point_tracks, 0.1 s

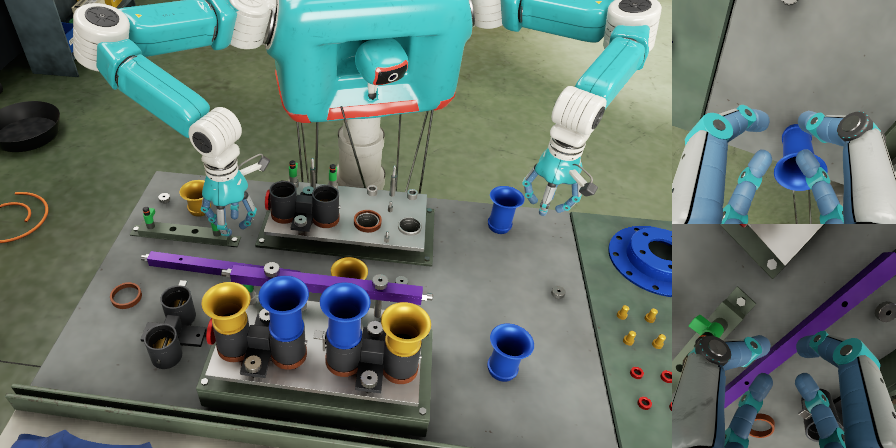R -208 -3 1164, 0 73 69, -14 68 -72, 33, tips 0 -24 123, 22 0 123, 0 22 123, -23 0 123. L 416 -42 1160, 0 72 70, -48 61 -63, 34, tips 0 24 123, 25 0 123, 0 -24 123, -24 0 123. Base. Camera 916, 0 -72 -69
0: (221.8, 173.9, 1.082)
1: (233.5, 212.6, 1.183)
2: (226.4, 230.7, 1.145)
3: (0.000, -0.024, 0.123)
4: (0.022, 0.000, 0.123)
5: (0.000, 0.022, 0.123)
6: (-0.023, 0.000, 0.123)
10: (562.6, 152.9, 1.077)
11: (542.4, 209.8, 1.143)
12: (549.3, 193.6, 1.178)
13: (0.000, 0.024, 0.123)
14: (0.025, 0.000, 0.123)
15: (0.000, -0.024, 0.123)
16: (-0.024, 0.000, 0.123)
base: (0.000, 0.000, 0.000)

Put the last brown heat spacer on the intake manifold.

0: (204.2, 179.7, 1.073)
1: (222.6, 212.6, 1.186)
2: (203.9, 242.8, 1.124)
3: (0.000, -0.042, 0.123)
4: (0.042, 0.000, 0.123)
5: (0.000, 0.041, 0.123)
6: (-0.041, 0.000, 0.123)
10: (572.6, 151.5, 1.077)
11: (551.7, 208.6, 1.143)
12: (558.4, 192.4, 1.178)
15: (0.000, -0.023, 0.122)
base: (0.001, 0.000, -0.007)
